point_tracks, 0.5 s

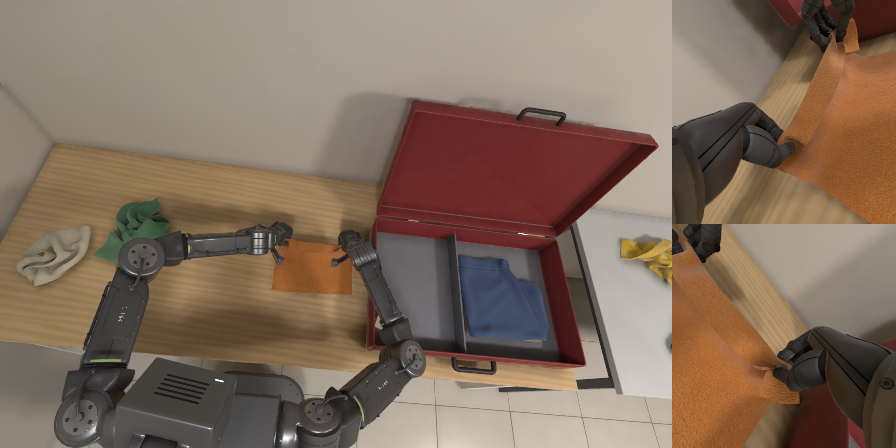R 25 77 1200, -13 40 91, -18 -91 37, 0, tips 15 37 103, 21 50 106, 3 48 105, -10 42 102, -23 43 92. L -171 59 1182, -9 41 91, -59 71 -38, 0, tips 17 -38 102, 13 -51 106, 3 -47 104, -11 -43 102, -23 -44 92. Base. Camera 1965, 12 -44 -89
0: (348.0, 232.5, 1.091)
1: (342.9, 248.4, 1.196)
2: (341.8, 242.9, 1.203)
3: (0.015, 0.037, 0.103)
4: (0.021, 0.050, 0.106)
5: (0.003, 0.048, 0.105)
6: (-0.010, 0.042, 0.102)
7: (-0.023, 0.043, 0.092)
10: (282.4, 226.3, 1.073)
11: (282.2, 242.7, 1.179)
12: (286.0, 238.3, 1.186)
13: (0.017, -0.038, 0.102)
14: (0.013, -0.051, 0.106)
15: (0.003, -0.047, 0.104)
16: (-0.011, -0.043, 0.102)
17: (-0.023, -0.044, 0.092)
base: (0.000, 0.000, 0.000)

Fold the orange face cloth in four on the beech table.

0: (348.0, 241.8, 1.077)
1: (342.7, 256.3, 1.183)
2: (341.6, 250.7, 1.190)
3: (0.017, 0.062, 0.088)
4: (0.016, 0.030, 0.097)
5: (0.004, 0.040, 0.101)
6: (-0.010, 0.043, 0.102)
10: (280.1, 236.9, 1.058)
11: (280.7, 251.9, 1.165)
12: (284.6, 247.4, 1.172)
13: (0.017, -0.060, 0.089)
14: (0.017, -0.030, 0.097)
15: (0.004, -0.040, 0.101)
